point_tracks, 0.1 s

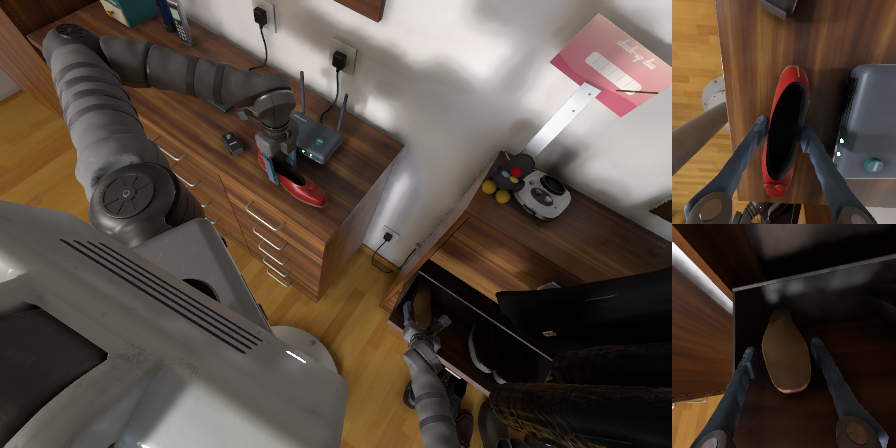R 275 297 1062, 22 -21 95, 84 53 -8, 83. L -144 -144 883, -6 46 89, 65 -66 38, 47. Camera 1621, 9 -45 -89
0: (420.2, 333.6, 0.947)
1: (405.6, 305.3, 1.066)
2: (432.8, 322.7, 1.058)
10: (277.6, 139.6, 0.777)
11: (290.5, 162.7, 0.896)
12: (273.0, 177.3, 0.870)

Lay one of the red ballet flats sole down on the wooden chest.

0: (420.1, 331.5, 0.956)
1: (405.7, 303.7, 1.074)
2: (432.7, 321.0, 1.066)
10: (277.9, 140.3, 0.780)
11: (289.0, 164.6, 0.897)
12: (274.6, 176.7, 0.875)
